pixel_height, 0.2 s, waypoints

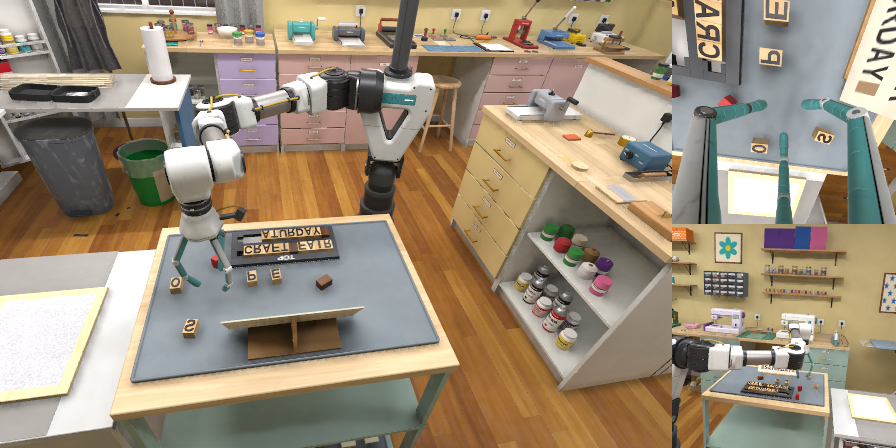R -244 653 581, 2 100 -1, -17 -1 -99, 61, tips 0 -36 199, 32 19 200, -32 18 200. Base. Camera 721, 4 63 78, 100 -6 0

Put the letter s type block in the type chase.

R208286067500555499499t500500500i500500500m500500500 B500500500
